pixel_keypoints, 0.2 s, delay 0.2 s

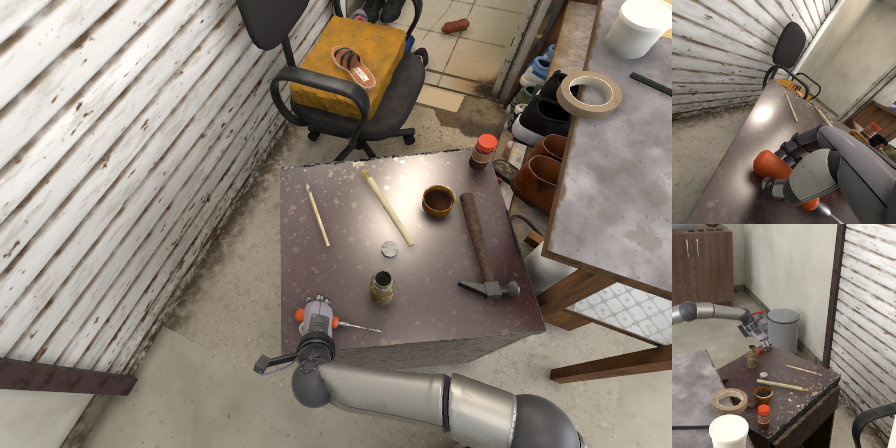R -56 188 748, -18 24 95, 22 -94 28, 25, tips 13 20 105, 18 57 105, 3 58 105, -11 57 102. Camera 768, -7 -45 -89

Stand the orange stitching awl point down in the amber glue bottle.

R480636499470646502473626496t502517495i500492498m500496499r500496500
